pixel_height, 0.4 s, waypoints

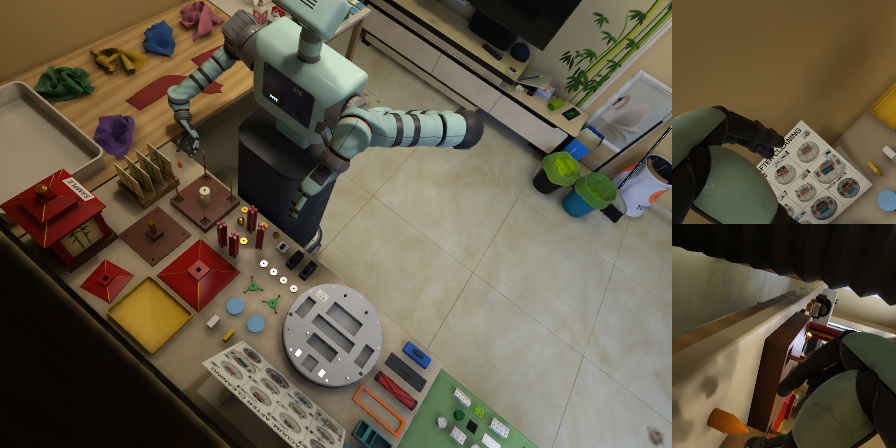R -303 1269 984, -30 58 -76, 92 -3 -38, 24, tips 12 14 104, 12 64 105, 6 37 62. L 101 764 499, -1 100 0, 60 1 80, 81, tips 13 10 103, 18 -89 104, 3 -90 105. Base. Camera 1320, 19 85 50, 98 -22 0

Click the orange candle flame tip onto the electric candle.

R181152060550498480501t500499500i500500500m500500500 L305200555500500500500 B500500500
